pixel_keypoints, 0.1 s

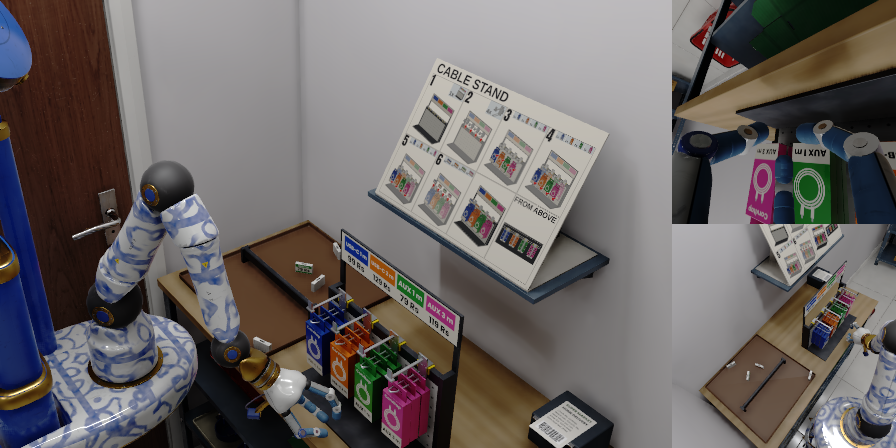R -18 390 1642, 72 62 31, 36 -72 60, 30, tips 0 -25 146, 19 11 145, -19 11 145. Base. Camera 1290, 0 -84 -54

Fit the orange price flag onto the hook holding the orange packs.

R443715519471791521484767516t500501500i500500500m501499501
